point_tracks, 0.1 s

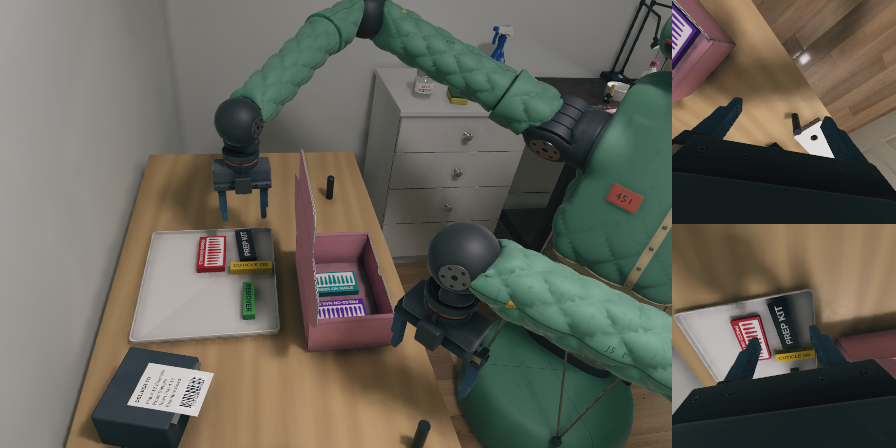R -192 -24 999, -7 78 62, 98 -8 21, 68. L 140 204 706, -7 79 61, 73 46 -50, 110. Base. Camera 702, 8 -79 -61
0: (240.5, 162.4, 0.925)
1: (221.9, 213.2, 0.989)
2: (264.5, 210.3, 1.008)
10: (446.8, 305.6, 0.632)
11: (467.6, 388.3, 0.673)
12: (394.3, 335.2, 0.738)
base: (0.000, 0.000, 0.000)

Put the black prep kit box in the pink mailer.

0: (239.8, 172.6, 0.934)
1: (221.6, 223.3, 0.996)
2: (263.5, 218.4, 1.019)
10: (446.3, 304.7, 0.633)
11: (467.1, 387.4, 0.674)
12: (394.0, 334.4, 0.739)
